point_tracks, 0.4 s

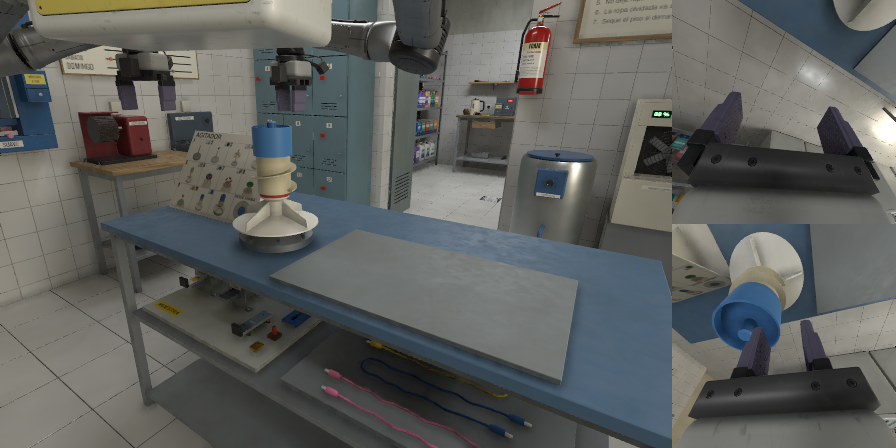R -112 -295 954, -1 94 33, 78 22 -59, 40. L -418 -266 847, -1 95 33, 96 10 -27, 94. Base. Camera 404, 1 -95 -33
0: (288.8, 53.4, 0.914)
1: (281.9, 105.2, 0.971)
2: (298.9, 106.0, 0.936)
10: (138.8, 44.5, 0.808)
11: (168.9, 104.0, 0.831)
12: (126.9, 103.3, 0.863)
base: (0.000, 0.000, 0.000)

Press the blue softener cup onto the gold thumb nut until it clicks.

0: (318.0, 49.9, 0.878)
1: (309.1, 103.9, 0.935)
2: (327.8, 104.6, 0.900)
10: (138.9, 44.7, 0.808)
11: (168.9, 104.2, 0.832)
12: (126.9, 103.4, 0.863)
